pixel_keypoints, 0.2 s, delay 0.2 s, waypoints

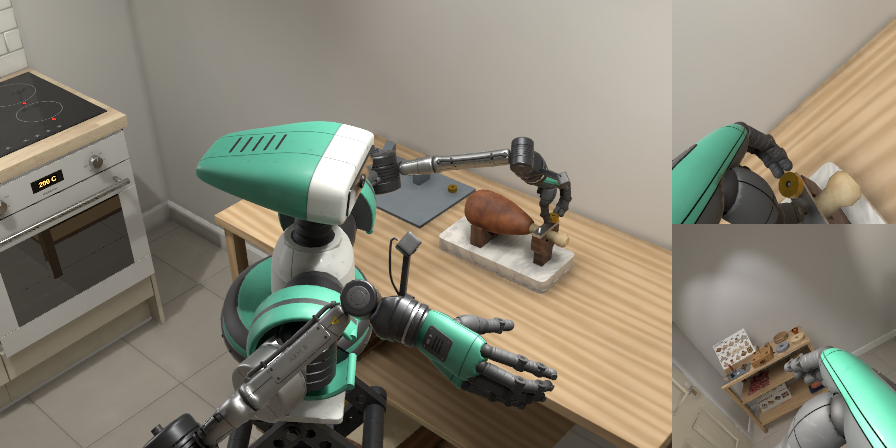R 245 164 1144, 92 14 36, 26 46 -85, 96, tips 15 -12 123, 21 106 124, 4 106 125, -13 107 122, -28 104 102. L 508 -22 2068, 6 83 56, -78 39 -49, 31, tips 19 -24 124, 21 -71 126, 7 -69 125, -10 -41 59, -22 -40 52. Base. Camera 1325, -6 -83 -56

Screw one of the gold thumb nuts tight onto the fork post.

R606673500 L718420500709492499718478501t497500500i503502499m500499500r500501506l501501503 B500500500
